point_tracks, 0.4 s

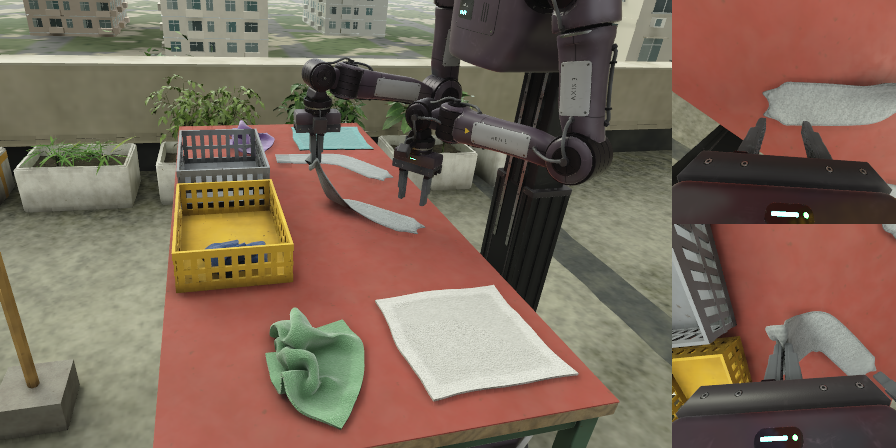R -52 -171 1293, -5 89 46, 97 -6 22, 3. L 190 -68 1252, -5 88 47, -78 -33 53, 51. Base. Camera 1391, 5 -88 -47
0: (316.4, 110.4, 1.238)
1: (310.4, 156.7, 1.291)
2: (319.3, 156.5, 1.296)
10: (417.8, 149.9, 1.196)
11: (399.5, 191.7, 1.271)
12: (424.0, 200.1, 1.233)
base: (0.000, 0.000, 0.000)

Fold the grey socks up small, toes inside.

0: (316.4, 110.7, 1.238)
1: (311.0, 157.0, 1.291)
2: (318.7, 156.7, 1.296)
10: (410.4, 171.6, 1.217)
11: (392.4, 211.7, 1.289)
12: (417.2, 220.0, 1.255)
